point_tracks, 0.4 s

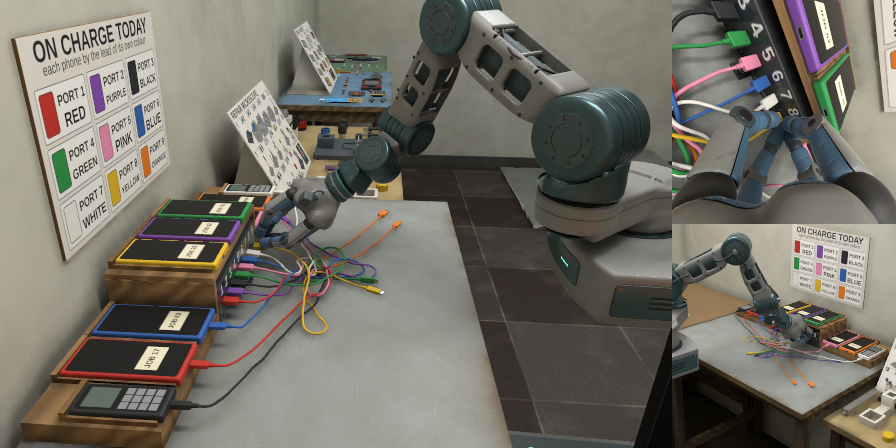R -134 19 1079, -81 52 28, -16 -65 74, 9, tips 0 -20 158, 9 0 159, 0 9 160, -10 0 158. Base. Camera 530, 0 -91 -42
0: (315.6, 200.2, 1.046)
1: (266.8, 237.8, 1.068)
2: (265.7, 227.8, 1.090)
3: (0.000, -0.020, 0.158)
4: (0.009, 0.000, 0.159)
5: (0.000, 0.009, 0.160)
6: (-0.010, 0.000, 0.158)
base: (0.000, 0.000, 0.000)

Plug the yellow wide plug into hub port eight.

0: (313.6, 200.2, 1.046)
1: (264.6, 236.1, 1.072)
2: (263.9, 229.3, 1.086)
3: (0.000, -0.003, 0.150)
4: (-0.017, 0.000, 0.143)
5: (0.000, -0.019, 0.143)
6: (0.011, 0.000, 0.144)
